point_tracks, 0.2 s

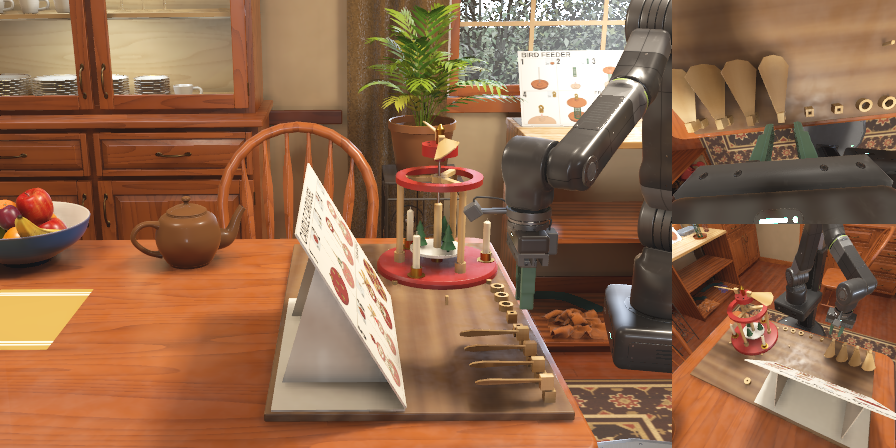R 304 118 1357, 2 95 30, 4 -30 95, 28. Base. Camera 1382, -1 -96 -29
0: (526.9, 225.3, 1.321)
1: (526.0, 302.0, 1.334)
2: (520.7, 290.6, 1.380)
base: (0.000, 0.000, 0.000)

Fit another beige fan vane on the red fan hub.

0: (526.3, 239.3, 1.323)
1: (527.3, 315.8, 1.335)
2: (521.2, 304.2, 1.381)
